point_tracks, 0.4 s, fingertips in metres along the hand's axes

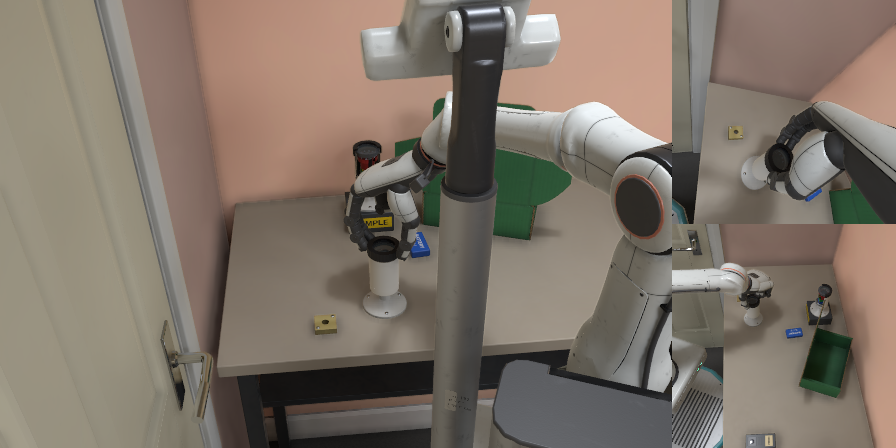R 85 35 1216, 6 83 55, -83 -27 49, 51, tips 22 29 177, 34 101 178, 10 102 177, -14 61 79, -31 60 72. Base. Camera 854, -5 -83 -56
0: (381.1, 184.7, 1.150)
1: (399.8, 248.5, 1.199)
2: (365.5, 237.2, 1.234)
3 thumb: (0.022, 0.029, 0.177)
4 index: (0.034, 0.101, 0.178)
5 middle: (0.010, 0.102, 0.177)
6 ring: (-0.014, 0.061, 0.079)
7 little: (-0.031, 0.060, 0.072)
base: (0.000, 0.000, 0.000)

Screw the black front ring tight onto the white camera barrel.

0: (381.4, 185.4, 1.149)
1: (391.7, 250.6, 1.196)
2: (374.6, 235.2, 1.238)
3 thumb: (0.021, 0.048, 0.173)
4 index: (0.032, 0.092, 0.176)
5 middle: (0.009, 0.091, 0.175)
7 little: (-0.030, 0.059, 0.073)
